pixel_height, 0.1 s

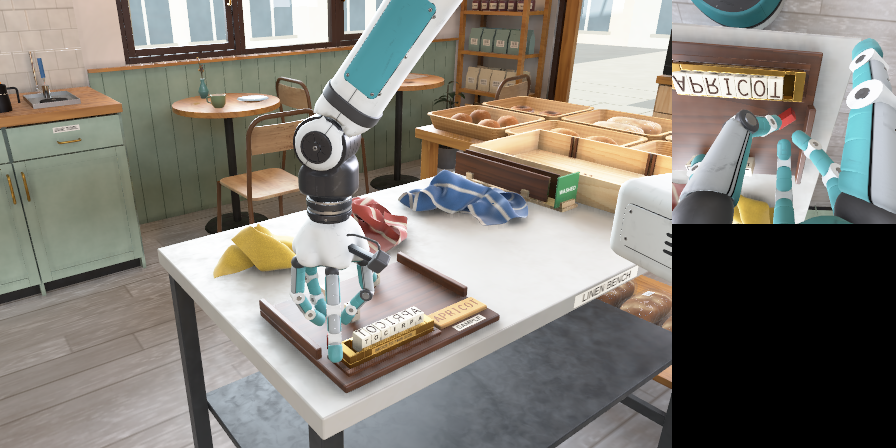R -14 427 694, 0 100 0, -96 0 26, 21, tips 0 -19 147, 104 -34 137, 11 15 147, -11 15 147, -105 -34 136. Base. Camera 489, -1 39 92, 100 2 0

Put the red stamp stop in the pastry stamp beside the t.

R331304075500514500505t500496500i508497493m502503500r498503500l493498494
